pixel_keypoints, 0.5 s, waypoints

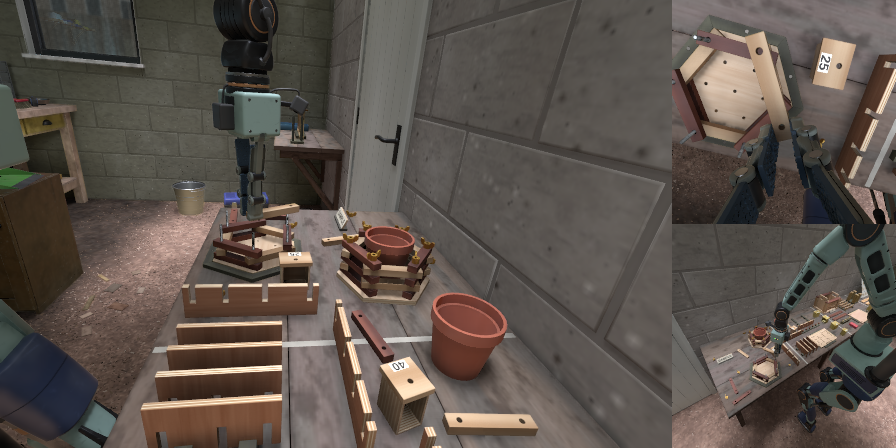R -145 -31 566, -7 92 38, 63 34 -70, 16. Base. Camera 334, 8 -92 -38

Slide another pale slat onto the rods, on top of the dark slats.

R411373510408475504416482513 B500500500
